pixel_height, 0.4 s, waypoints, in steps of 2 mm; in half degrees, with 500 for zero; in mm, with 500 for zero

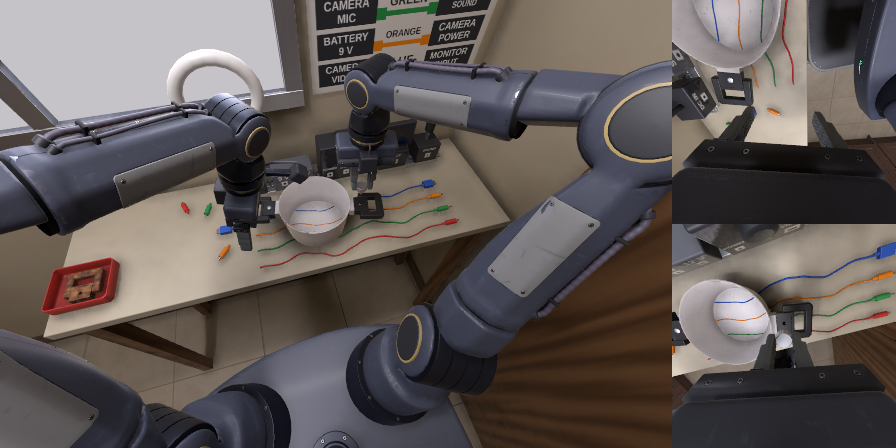R 57 462 415, 0 100 0, 100 0 7, 23. L -168 456 303, -17 98 -1, 5 -1 -100, 84. Camera 1409, 0 83 55, 100 0 0

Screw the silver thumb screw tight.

R361185468500500500477 L249223477
